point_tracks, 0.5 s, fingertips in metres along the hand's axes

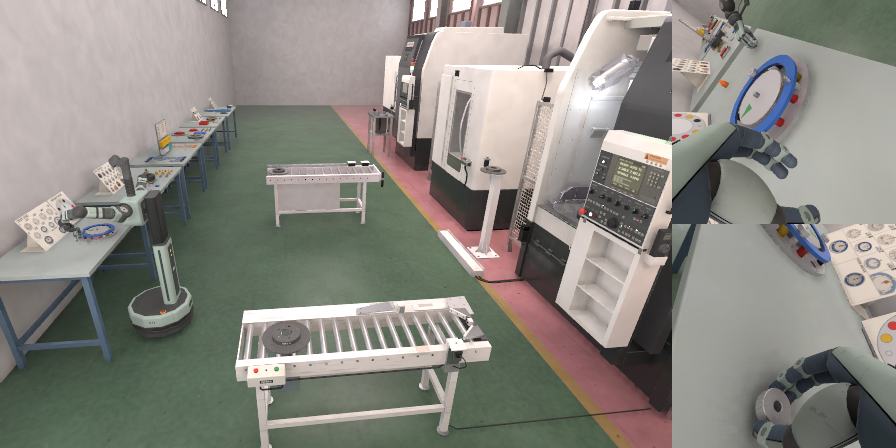R -1965 -112 3719, -1 92 40, -55 33 -77, 23, tips 13 22 104, 20 58 105, 5 57 104, -8 34 53. L -1969 111 2956, -1 91 41, 13 41 -90, 35, tips 12 -16 104, 20 -63 105, 5 -63 105, -8 -34 55. Base. Camera 2307, 1 -91 -41
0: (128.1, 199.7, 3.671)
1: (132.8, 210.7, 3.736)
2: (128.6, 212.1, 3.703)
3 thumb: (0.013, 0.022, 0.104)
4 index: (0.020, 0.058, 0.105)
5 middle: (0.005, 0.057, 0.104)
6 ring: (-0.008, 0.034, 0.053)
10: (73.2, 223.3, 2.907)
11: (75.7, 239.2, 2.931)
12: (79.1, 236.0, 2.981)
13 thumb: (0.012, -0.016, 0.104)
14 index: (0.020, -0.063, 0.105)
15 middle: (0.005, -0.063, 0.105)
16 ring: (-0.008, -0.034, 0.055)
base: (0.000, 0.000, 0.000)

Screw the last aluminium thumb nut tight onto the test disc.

0: (127.6, 197.5, 3.662)
1: (131.6, 208.8, 3.721)
2: (128.8, 209.7, 3.699)
3 thumb: (0.015, 0.043, 0.097)
4 index: (0.018, 0.045, 0.102)
5 middle: (0.005, 0.046, 0.102)
6 ring: (-0.008, 0.034, 0.050)
13 thumb: (0.012, -0.015, 0.104)
16 ring: (-0.008, -0.034, 0.056)
